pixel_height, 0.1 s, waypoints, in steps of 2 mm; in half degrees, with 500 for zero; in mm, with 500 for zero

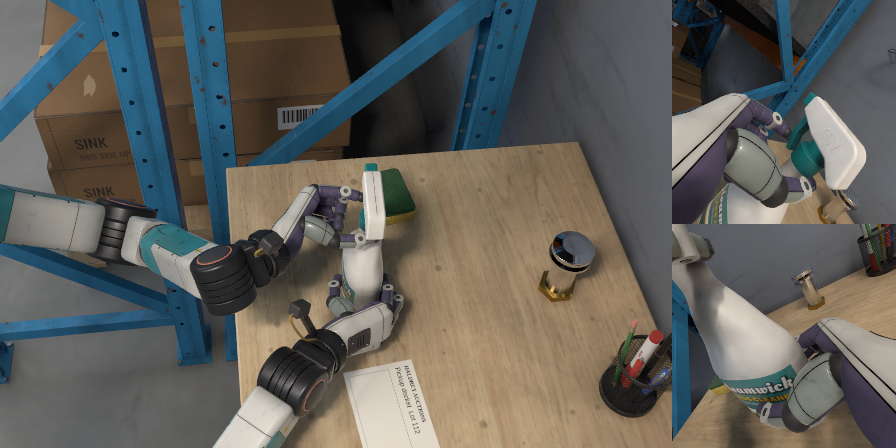R 74 1025 678, -3 34 94, 100 0 3, 51, tips 18 12 123, 21 78 123, 4 78 123, -12 77 119, -27 73 108. L 69 886 697, 97 22 9, 6 12 -99, 23, tips 23 -11 123, 30 -65 123, 6 -33 79, -8 -29 71, -17 -30 62. Camera 1987, 3 79 61, 100 -3 0

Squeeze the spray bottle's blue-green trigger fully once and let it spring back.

R362285480500500500486t499524495i499484498m500492498r500498500l500499500 L364211554502499499482t496460487i490527489m500501496r500501496l501499497
